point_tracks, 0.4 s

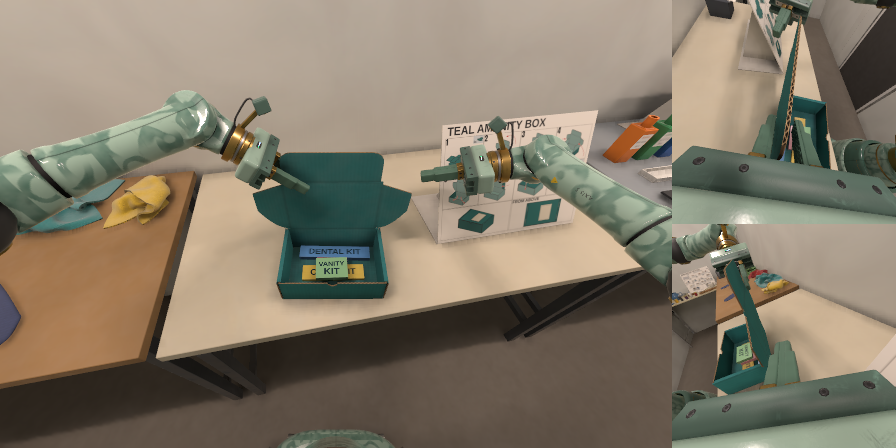R 202 -107 563, -93 8 37, 20 -73 65, 0. L -67 -85 513, 79 40 45, 0 75 -66, 24. Base. Head 0 49. Camera 1335, 0 -66 -75
0: (487.3, 166.4, 0.519)
1: (425.7, 177.7, 0.557)
2: (425.4, 172.2, 0.570)
10: (245.5, 149.4, 0.458)
11: (301.0, 188.3, 0.498)
12: (303.0, 174.4, 0.527)
base: (0.000, 0.000, 0.000)
head: (0.000, 0.850)

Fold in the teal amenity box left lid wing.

0: (474.2, 172.2, 0.525)
1: (414.4, 185.0, 0.558)
2: (413.8, 179.2, 0.571)
10: (248.0, 151.4, 0.460)
11: (303.7, 185.8, 0.508)
12: (304.4, 179.5, 0.522)
